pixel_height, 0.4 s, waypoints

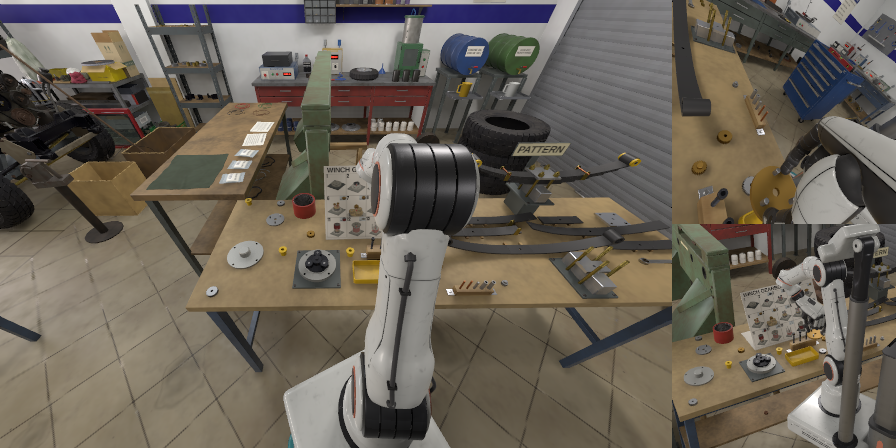R 217 588 511, 1 100 1, 67 0 -74, 32, tips 21 32 177, 22 107 178, 9 64 89, -14 61 79, -31 60 72. Base. Camera 720, 0 69 73, 100 0 0

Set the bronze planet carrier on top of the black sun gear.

R354245131500512502485t502528493i502475495m500499500r500500500l501500501
